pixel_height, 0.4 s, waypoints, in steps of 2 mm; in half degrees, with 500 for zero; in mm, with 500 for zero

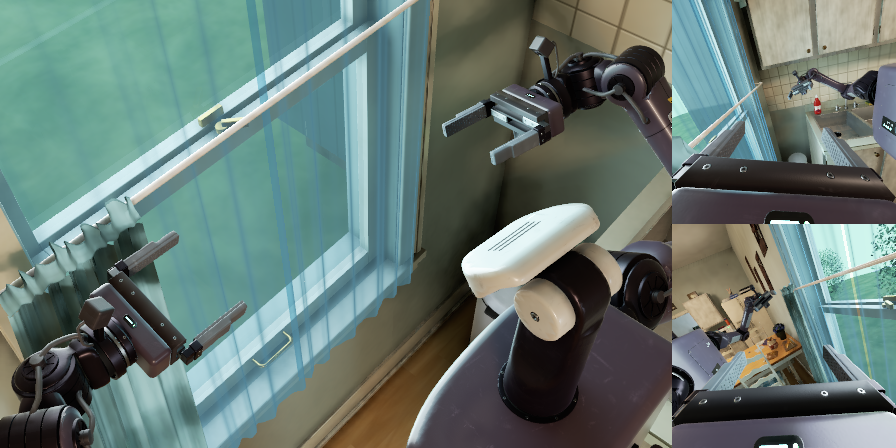R 171 840 850, -86 7 -51, -46 33 82, 110. L -186 777 570, 67 7 74, 70 28 -66, 110. Camera 2201, -3 77 64, 100 4 0

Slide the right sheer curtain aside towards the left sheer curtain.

R470136664509500497458 L201275712500500500500
